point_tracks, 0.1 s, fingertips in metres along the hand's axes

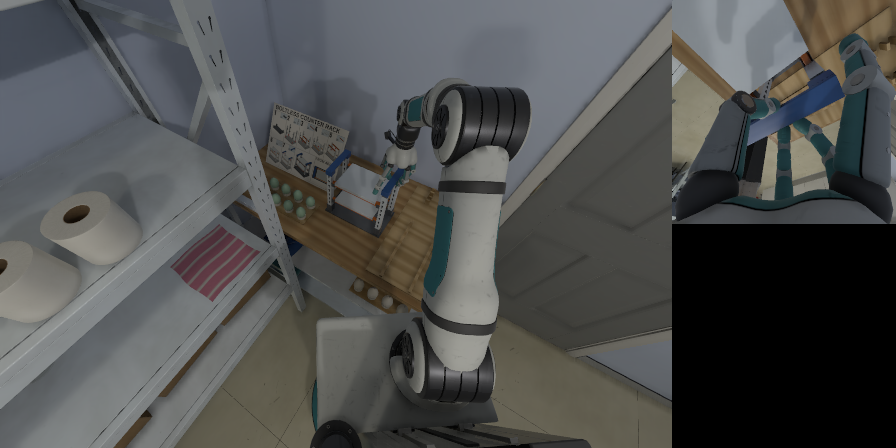R 213 -162 921, 0 58 81, 84 44 -31, 24, tips 0 -21 146, 90 -29 145, 11 16 145, -12 16 146, -96 -31 142. Base. Camera 952, 0 -57 -82
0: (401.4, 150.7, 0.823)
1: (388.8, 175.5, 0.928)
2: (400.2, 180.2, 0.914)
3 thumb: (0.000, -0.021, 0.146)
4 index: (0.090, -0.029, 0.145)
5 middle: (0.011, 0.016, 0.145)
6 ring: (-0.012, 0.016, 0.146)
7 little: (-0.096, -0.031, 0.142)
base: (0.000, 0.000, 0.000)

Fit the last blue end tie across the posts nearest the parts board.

0: (400.4, 151.8, 0.829)
1: (390.2, 177.3, 0.931)
2: (397.7, 180.3, 0.922)
3 thumb: (0.000, 0.002, 0.132)
4 index: (0.089, -0.029, 0.145)
5 middle: (0.008, -0.001, 0.136)
6 ring: (-0.007, -0.005, 0.135)
7 little: (-0.096, -0.031, 0.143)
